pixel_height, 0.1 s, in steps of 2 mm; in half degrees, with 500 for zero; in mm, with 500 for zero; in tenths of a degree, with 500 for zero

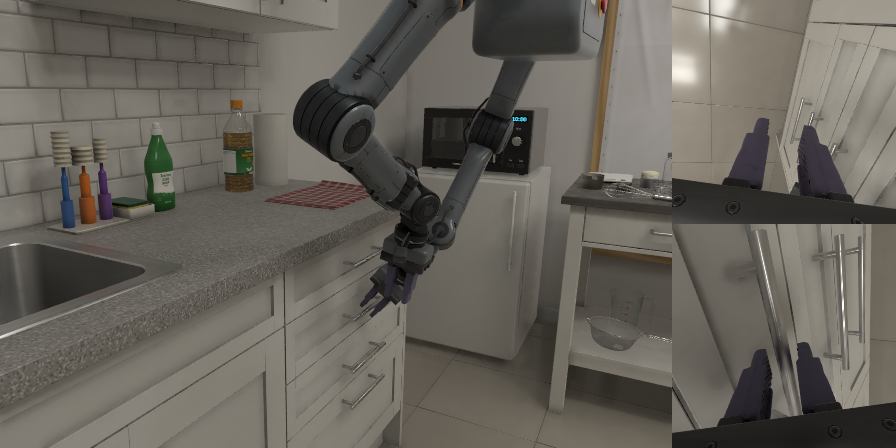R 95 564 1379, -53 79 30, 69 61 -39, 27. L 135 421 1108, -14 97 17, -85 -21 48, 30. Base. Camera 1220, 0 24 97, 100 -1 0

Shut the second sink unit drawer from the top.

R373302335501500500500 L397292399500500500500 B500500500
